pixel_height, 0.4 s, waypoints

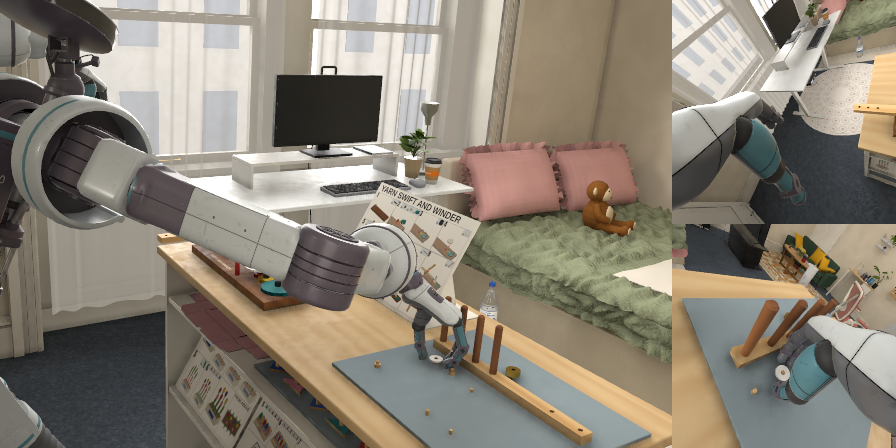R 270 726 1431, 0 100 0, 91 0 -40, 37, tips 22 29 153, 33 86 155, 9 87 154. L -687 374 2094, 0 100 0, -19 0 -98, 119, tips 21 14 152, 30 -130 154, 6 -130 154. Base. Camera 755, 2 29 96, 100 -7 0

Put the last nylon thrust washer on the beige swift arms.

R435355028500500501486t500508500i500492500m500492501 L092120382500500500500 B500500500
